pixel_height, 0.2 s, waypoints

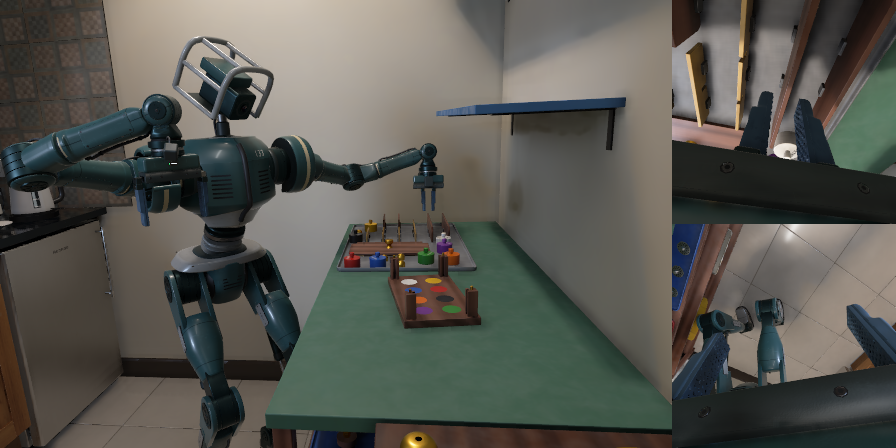R -338 173 926, 0 100 0, -80 0 -60, 110. L 333 334 1702, -3 98 -20, 99 0 -13, 22. Base. Camera 443, -1 22 98, 100 5 0

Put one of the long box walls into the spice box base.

R175214270 L429215075501498500500 B500500500
